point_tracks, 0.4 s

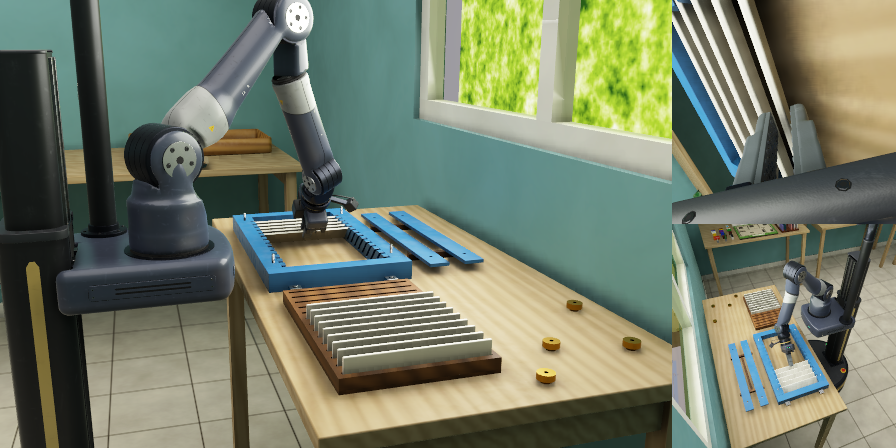R -72 13 1721, -19 52 83, 20 85 -49, 14. Base. Camera 448, 0 -97 -24
0: (313.3, 201.0, 1.621)
1: (304.1, 222.4, 1.729)
2: (306.5, 234.4, 1.712)
base: (0.000, 0.000, 0.000)

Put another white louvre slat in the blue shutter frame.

0: (320.6, 187.4, 1.549)
1: (310.7, 213.1, 1.654)
2: (313.8, 226.4, 1.634)
